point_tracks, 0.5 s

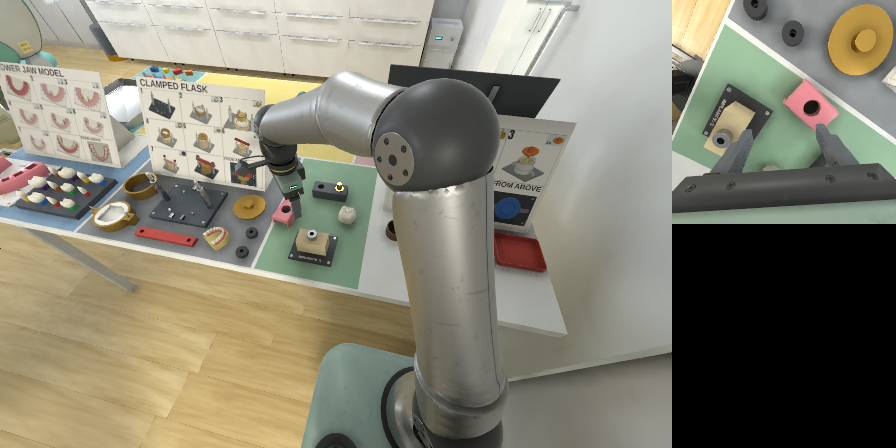R -119 -57 669, 0 60 80, -45 -71 54, 78. Camera 605, 0 -60 -80
0: (282.5, 166.2, 0.573)
1: (296.9, 214.2, 0.642)
2: (284.0, 189.7, 0.695)

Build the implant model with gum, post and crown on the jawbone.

0: (275.7, 168.9, 0.627)
1: (298.5, 206.2, 0.711)
2: (269.0, 196.1, 0.735)
